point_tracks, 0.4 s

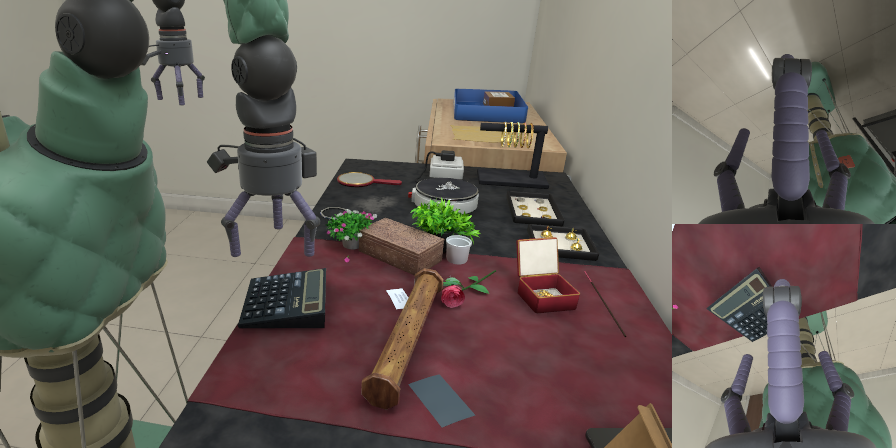R -87 31 705, 0 91 42, 2 42 -91, 102. L -392 -312 1254, 0 91 42, 98 9 -19, 102. Camera 477, 0 -91 -42
0: (269.3, 164.2, 0.655)
1: (277.7, 226.7, 0.760)
2: (269.3, 266.0, 0.650)
10: (174.0, 50.1, 1.204)
11: (202.6, 101.1, 1.243)
12: (158.3, 99.0, 1.265)

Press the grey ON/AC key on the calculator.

0: (269.3, 161.7, 0.653)
1: (277.3, 224.6, 0.759)
2: (268.8, 263.9, 0.648)
10: (173.9, 50.1, 1.204)
11: (202.6, 101.0, 1.243)
12: (158.3, 99.0, 1.265)
